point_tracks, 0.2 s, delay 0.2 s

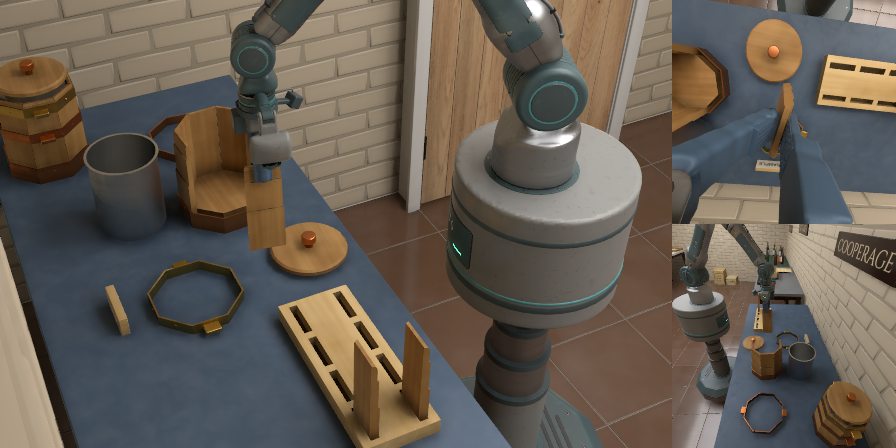R -132 -91 1683, 1 79 62, 26 59 -76, 8. Base. Camera 1247, -1 -77 -63
0: (257.2, 115.4, 1.609)
1: (260.0, 168.3, 1.694)
2: (263.1, 176.9, 1.672)
base: (0.000, 0.000, 0.000)

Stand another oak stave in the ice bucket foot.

0: (227.0, 98.6, 1.672)
1: (233.4, 151.3, 1.754)
2: (230.4, 157.3, 1.739)
